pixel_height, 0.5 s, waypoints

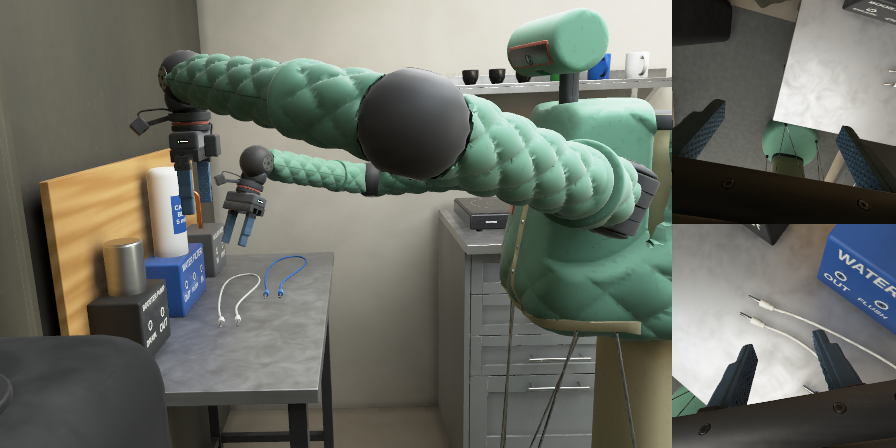R -270 334 1425, -29 90 -33, -74 1 67, 56. L -246 161 990, 0 100 0, 2 0 100, 110. Base. Camera 523, -1 21 98, 100 4 0

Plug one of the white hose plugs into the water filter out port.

R226269121509443495479 L197200362 B500500500
